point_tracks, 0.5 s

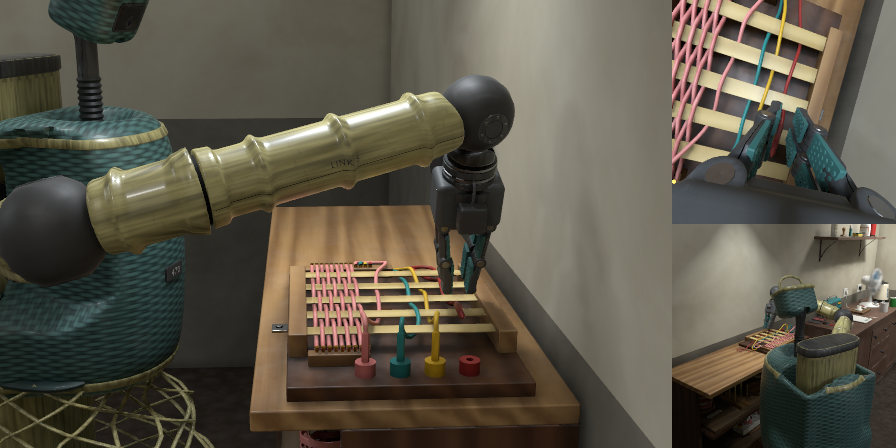R 158 62 1094, -1 82 58, 100 -2 5, 18. Base. Camera 432, 0 -97 -26
0: (465.4, 193.3, 1.025)
1: (441.9, 271.0, 1.093)
2: (470.7, 270.3, 1.095)
base: (0.000, 0.000, 0.000)

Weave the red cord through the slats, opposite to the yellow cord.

0: (461.8, 201.8, 1.058)
1: (440.0, 280.7, 1.118)
2: (468.7, 280.5, 1.119)
